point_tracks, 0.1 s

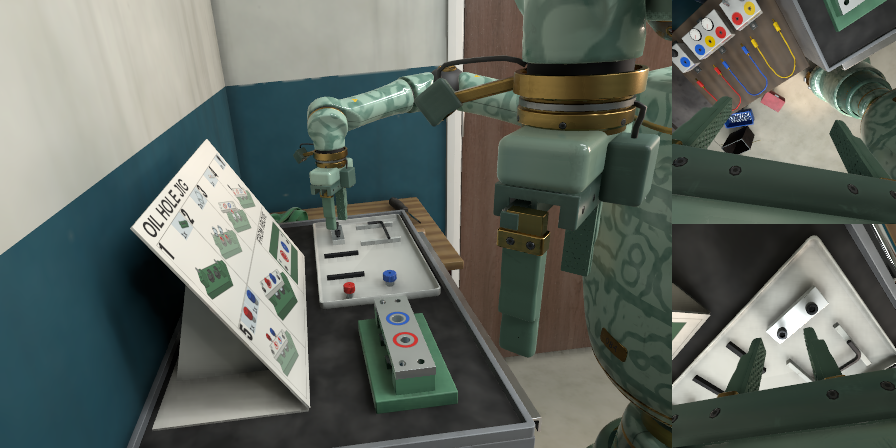R 2 -11 991, 9 92 39, 44 -39 81, 44. L 153 48 330, 8 92 39, 65 -34 68, 110. Base. Camera 1388, -9 -92 -39
0: (330.5, 163.6, 0.945)
1: (329.1, 223.8, 0.965)
2: (342.1, 212.5, 1.017)
10: (570.8, 120.9, 0.283)
11: (577.7, 255.0, 0.374)
12: (514.7, 336.8, 0.286)
base: (0.000, 0.000, 0.000)

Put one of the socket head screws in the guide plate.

0: (330.7, 166.5, 0.946)
1: (331.0, 225.0, 0.973)
2: (340.7, 216.5, 1.011)
10: (570.8, 121.0, 0.283)
11: (577.7, 255.1, 0.374)
12: (514.7, 336.9, 0.286)
